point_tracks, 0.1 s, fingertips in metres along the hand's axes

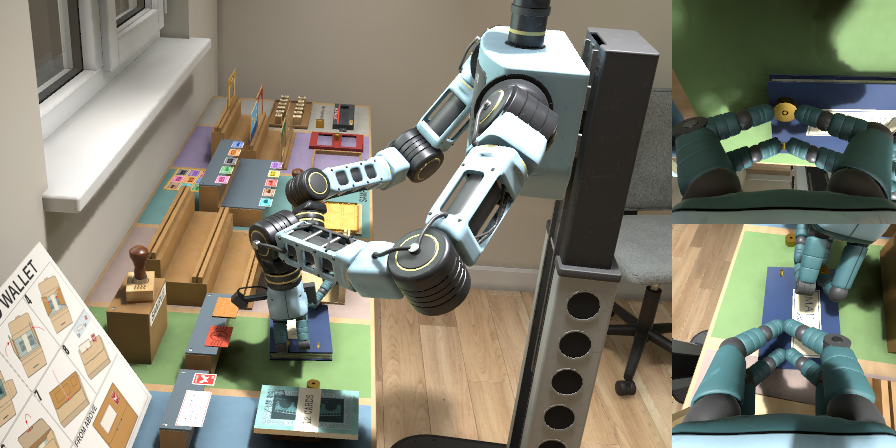R -45 140 1464, 4 94 -33, -99 0 -13, 0, tips 18 -6 130, 19 7 130, -19 8 130, -19 -5 130. L -69 215 1370, 12 90 43, -7 -42 90, 16, tips 18 16 109, 19 -16 109, -19 -10 106, -19 10 106. Base. Camera 795, 6 -90 -42
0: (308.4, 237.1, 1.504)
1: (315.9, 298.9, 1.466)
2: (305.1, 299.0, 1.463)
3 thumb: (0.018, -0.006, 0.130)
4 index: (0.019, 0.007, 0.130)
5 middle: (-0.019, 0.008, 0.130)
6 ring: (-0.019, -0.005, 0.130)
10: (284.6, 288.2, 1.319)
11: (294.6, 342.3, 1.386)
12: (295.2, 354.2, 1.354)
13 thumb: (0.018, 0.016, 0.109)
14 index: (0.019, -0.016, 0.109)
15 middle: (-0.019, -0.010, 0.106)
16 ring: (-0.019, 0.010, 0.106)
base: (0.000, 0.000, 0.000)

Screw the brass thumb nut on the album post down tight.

0: (308.7, 238.4, 1.505)
1: (316.4, 300.2, 1.466)
2: (305.6, 300.4, 1.464)
3 thumb: (0.018, -0.005, 0.129)
4 index: (0.019, 0.003, 0.129)
5 middle: (-0.019, 0.005, 0.129)
6 ring: (-0.019, -0.002, 0.129)
10: (284.6, 288.5, 1.319)
11: (294.9, 345.2, 1.379)
12: (295.1, 351.8, 1.361)
13 thumb: (0.018, 0.010, 0.106)
14 index: (0.019, -0.007, 0.103)
15 middle: (-0.019, -0.008, 0.104)
16 ring: (-0.019, 0.007, 0.104)
